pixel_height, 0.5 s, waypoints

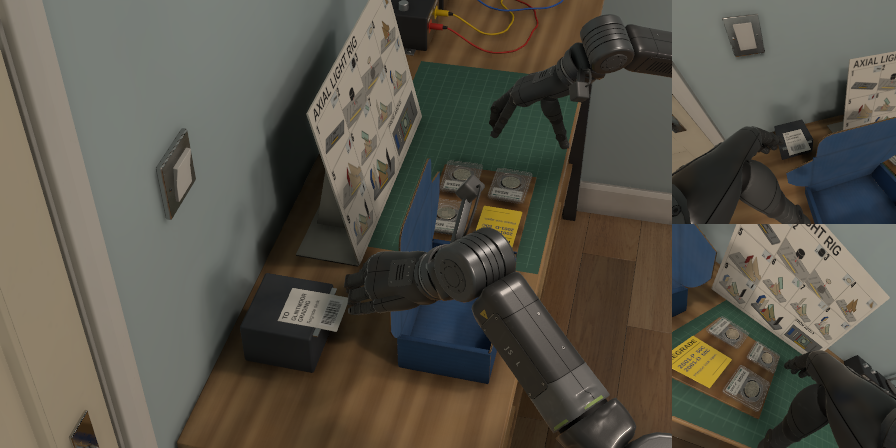R 267 1152 1506, 0 100 2, -93 -1 36, 96, tips 15 -12 123, 21 106 124, 4 106 125, -13 107 122, -28 104 102. L 34 1043 1046, 11 87 48, 98 0 -22, 96, tips 15 12 123, 21 -106 124, 4 -106 125, -13 -107 122, -28 -104 102. Base. Camera 1257, -3 66 75, 100 5 0

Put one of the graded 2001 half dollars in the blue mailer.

R512146106505495497500 L402286214500500500500 B500500500
